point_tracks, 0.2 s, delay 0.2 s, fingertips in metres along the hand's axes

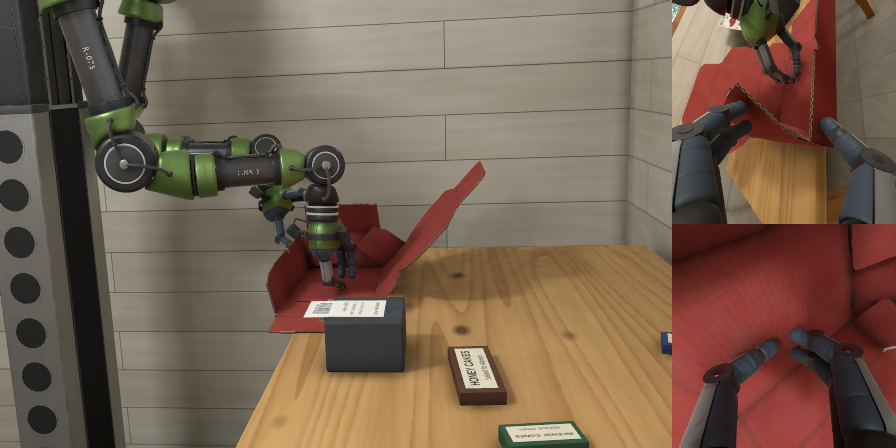R 14 104 1443, 28 73 63, 35 -69 64, 12, tips 0 -15 145, 12 14 146, -12 14 146. L -65 7 1582, 58 49 -66, -49 85 20, 78, tips 0 50 146, 12 -48 146, -12 -43 147. Base. Camera 1187, -4 -98 -19
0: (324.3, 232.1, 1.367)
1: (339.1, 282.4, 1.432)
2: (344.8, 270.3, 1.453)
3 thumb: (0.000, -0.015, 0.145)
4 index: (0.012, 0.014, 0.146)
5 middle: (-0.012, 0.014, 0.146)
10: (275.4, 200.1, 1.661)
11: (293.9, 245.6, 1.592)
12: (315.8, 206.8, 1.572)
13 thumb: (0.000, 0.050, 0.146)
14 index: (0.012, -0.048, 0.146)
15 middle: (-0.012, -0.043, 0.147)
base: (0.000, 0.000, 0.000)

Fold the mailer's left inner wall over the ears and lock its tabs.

0: (323.7, 237.8, 1.368)
1: (335.7, 293.0, 1.425)
2: (346.3, 271.0, 1.462)
3 thumb: (0.000, -0.042, 0.150)
4 index: (0.012, 0.014, 0.147)
5 middle: (-0.012, 0.014, 0.147)
10: (276.6, 194.4, 1.639)
11: (297.5, 241.9, 1.588)
12: (314.1, 213.5, 1.557)
13 thumb: (0.000, 0.043, 0.146)
14 index: (0.012, -0.041, 0.146)
15 middle: (-0.012, -0.038, 0.147)
